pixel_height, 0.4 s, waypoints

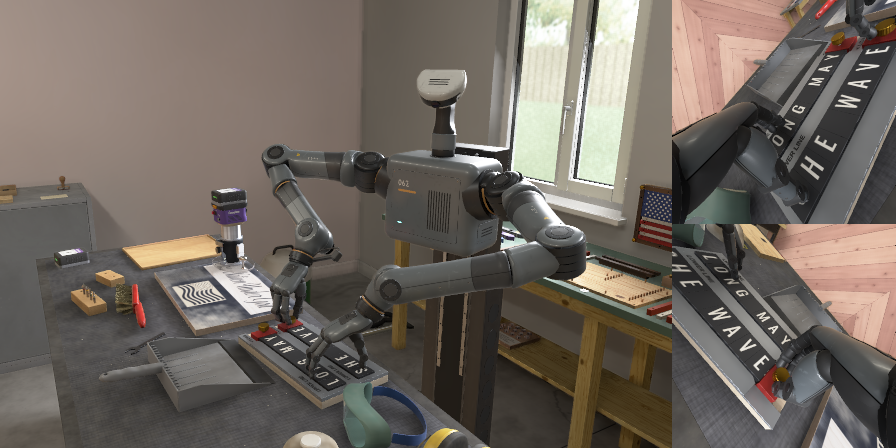R -112 621 1355, 0 100 0, -61 0 -79, 19, tips 16 29 123, 25 65 124, 6 64 124, -14 43 56. L 9 630 1125, -2 100 -1, 99 2 16, 96, tips 18 8 122, 29 -106 123, 6 -107 125, -18 -107 121. Base. Camera 674, 0 27 96, 100 -1 0

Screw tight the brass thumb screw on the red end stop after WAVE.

R289316052500601500485t502512497i500494499m500496499r500500500 L338367037501500498500t500501501m500501501 B500500500
